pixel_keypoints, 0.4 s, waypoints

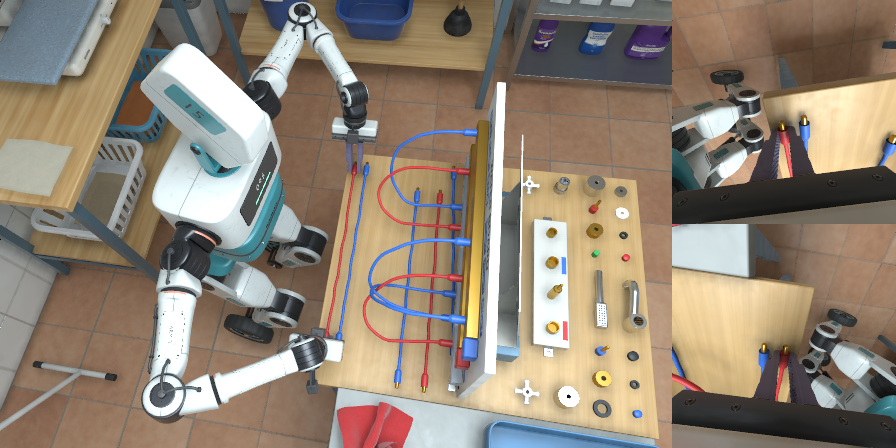R -29 310 1367, 13 10 99, -98 -12 14, 16. L 58 -176 1588, 2 70 71, 98 11 -15, 16. Base. Camera 2159, -8 -43 -90

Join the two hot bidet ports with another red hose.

R482667505498672502480668503 L518375492525417500510415501 B500500500
